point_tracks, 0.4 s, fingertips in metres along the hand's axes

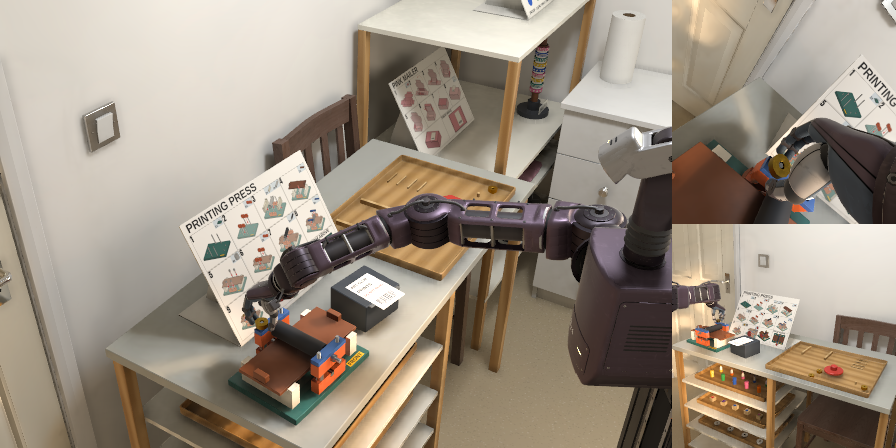R -153 204 1578, 0 84 55, -81 -32 49, 32, tips 12 17 104, 20 61 105, 5 62 105, -8 34 53, -18 33 47. Base. Camera 1153, 0 -84 -55
0: (258.0, 275.0, 1.512)
1: (270.8, 326.3, 1.565)
2: (251.6, 316.7, 1.590)
3 thumb: (0.012, 0.017, 0.104)
4 index: (0.020, 0.061, 0.105)
5 middle: (0.005, 0.062, 0.105)
6 ring: (-0.008, 0.034, 0.053)
7 little: (-0.018, 0.033, 0.047)
base: (0.000, 0.000, 0.000)

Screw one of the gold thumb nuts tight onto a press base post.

0: (258.4, 274.5, 1.512)
1: (273.9, 319.9, 1.581)
2: (248.9, 322.0, 1.575)
3 thumb: (0.013, 0.017, 0.104)
5 middle: (0.005, 0.061, 0.106)
6 ring: (-0.008, 0.034, 0.055)
7 little: (-0.017, 0.033, 0.048)
base: (0.000, 0.000, -0.001)
